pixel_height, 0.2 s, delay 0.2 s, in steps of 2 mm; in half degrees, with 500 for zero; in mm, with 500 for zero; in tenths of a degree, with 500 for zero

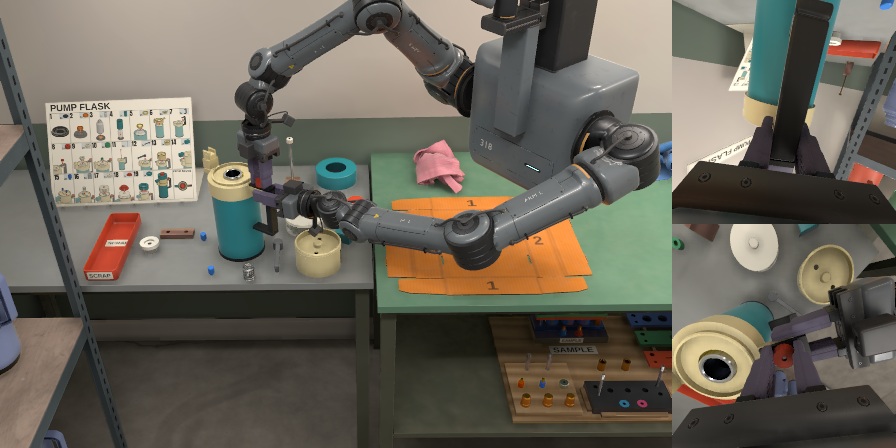R -204 891 1485, -1 100 0, 74 0 -67, 26. L -202 926 1482, -84 9 54, -54 0 -84, 29. Base. Camera 1876, -2 57 82, 100 3 0

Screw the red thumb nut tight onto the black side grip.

R260179492500502499511 L262191475500498500491 B500500500
